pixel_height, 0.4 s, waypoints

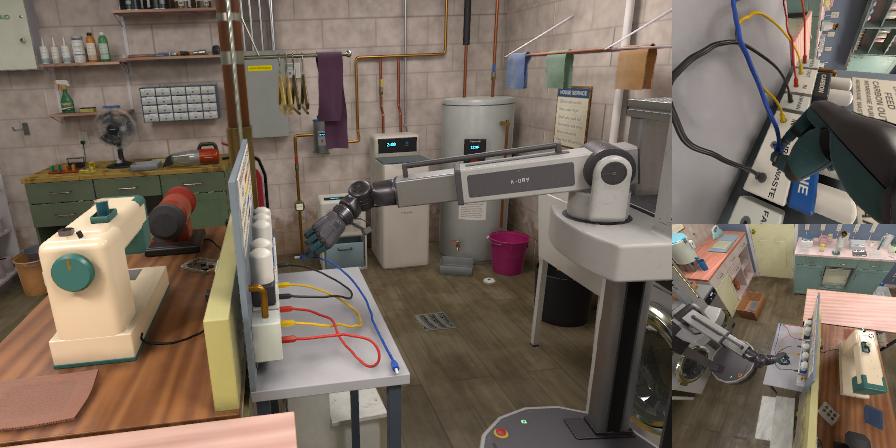R -99 477 1258, -77 63 11, -13 2 -99, 0, tips 18 36 121, 16 58 121, 7 32 70, -8 28 64, -17 31 56. Base. Camera 591, -1 30 96, 100 4 0

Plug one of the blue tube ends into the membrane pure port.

R296266092497474503500t502530484i506470486m500500500r500500499l501500501 B500500500
